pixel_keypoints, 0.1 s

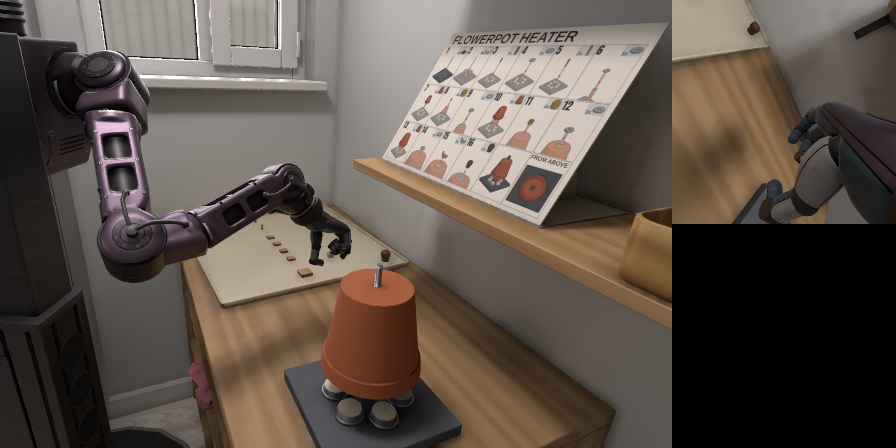R -7 80 833, 13 98 14, 77 -19 61, 28, tips 13 12 91, 13 68 91, 5 36 62, -9 34 55, -18 33 50. Base. Camera 1319, 5 -93 -37

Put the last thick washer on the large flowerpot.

R488485510485577508506566512t500500500i500499500m500500500r500500500l500499500 B500500500
